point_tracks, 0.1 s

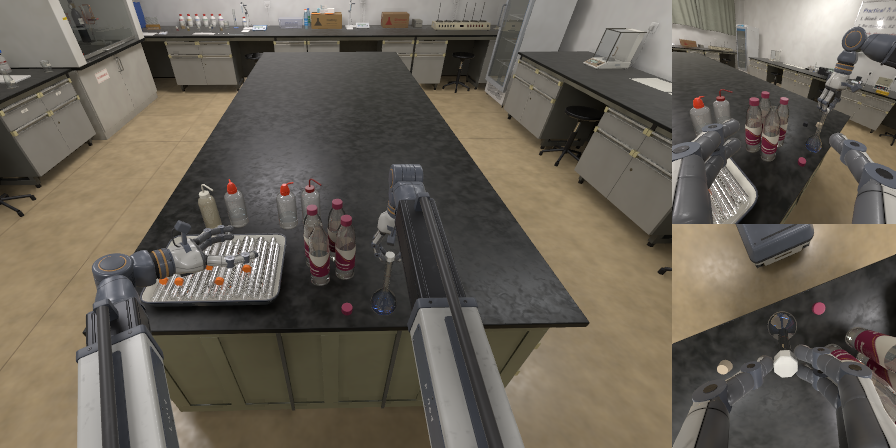R 149 85 881, -2 76 65, -96 -20 20, 23, tips 0 -20 145, 12 19 147, -12 20 147. L -229 46 760, 75 -21 62, 65 40 -65, 98, tips 0 59 146, 12 -56 147, -12 -56 147. Camera 862, 0 -77 -64
0: (396.4, 220.3, 0.804)
1: (397.9, 256.1, 0.877)
2: (382.3, 252.6, 0.886)
3: (0.000, -0.020, 0.145)
4: (0.012, 0.019, 0.147)
5: (-0.012, 0.020, 0.147)
10: (183.5, 256.9, 0.685)
11: (249.2, 254.4, 0.722)
12: (226.1, 232.0, 0.798)
13: (0.000, 0.059, 0.146)
14: (0.012, -0.056, 0.147)
15: (-0.012, -0.056, 0.147)

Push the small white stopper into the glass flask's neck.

0: (397.0, 216.0, 0.795)
1: (402.4, 253.3, 0.866)
2: (378.7, 248.2, 0.879)
3: (0.000, -0.033, 0.145)
4: (0.012, 0.032, 0.147)
5: (-0.012, 0.031, 0.147)
10: (204.6, 256.7, 0.711)
11: (264.7, 253.9, 0.768)
12: (237.9, 236.6, 0.831)
13: (0.000, 0.053, 0.146)
14: (0.012, -0.052, 0.147)
15: (-0.012, -0.052, 0.147)
